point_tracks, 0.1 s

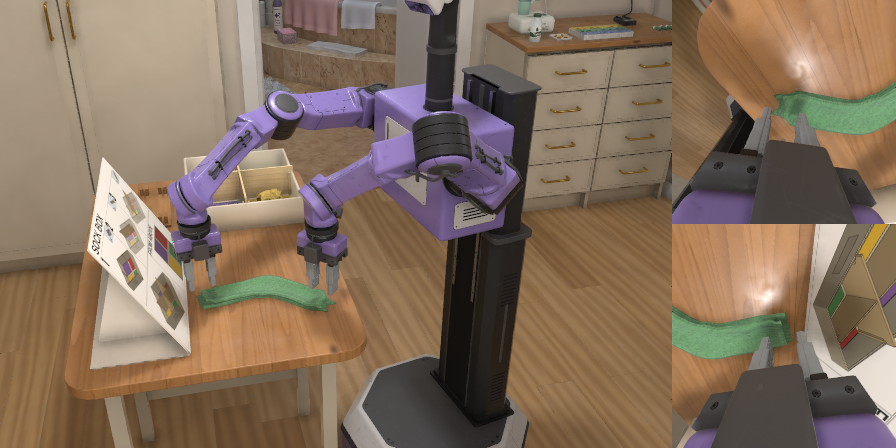R -291 123 1561, 1 87 49, -92 20 -34, 36. L -27 129 1544, 1 87 49, -86 -24 46, 36. Base. Camera 917, -1 -88 -48
0: (194.4, 231.8, 1.503)
1: (213.0, 277.1, 1.571)
2: (187.7, 283.0, 1.552)
10: (320.9, 234.7, 1.486)
11: (311.2, 279.8, 1.557)
12: (333.3, 287.0, 1.531)
base: (0.000, 0.000, 0.000)

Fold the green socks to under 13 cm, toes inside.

0: (193.8, 231.2, 1.502)
1: (212.5, 276.5, 1.570)
2: (187.1, 282.4, 1.551)
10: (320.5, 234.0, 1.485)
11: (311.0, 279.2, 1.555)
12: (333.1, 286.3, 1.530)
